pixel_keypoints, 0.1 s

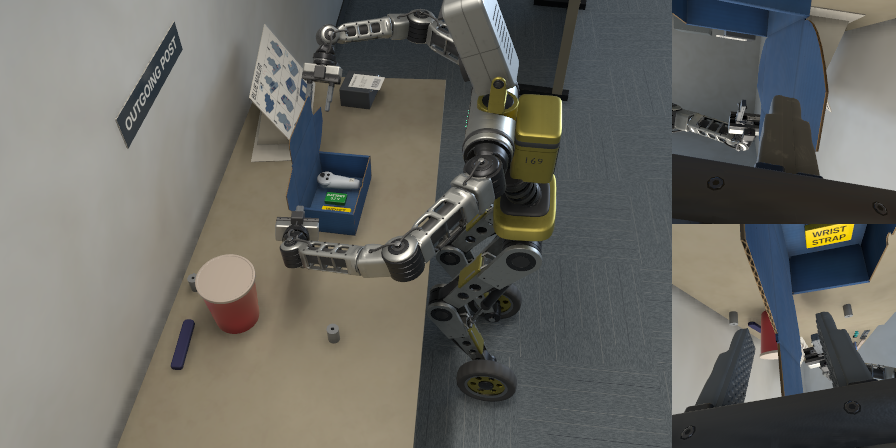R -55 -353 2020, -14 99 7, 97 15 -16, 49. L -98 -36 1841, 2 -52 86, -100 -3 1, 0. Base. Camera 1501, -8 -67 -73

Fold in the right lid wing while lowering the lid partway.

R486263500 L459522506448478496455476497 B500500500
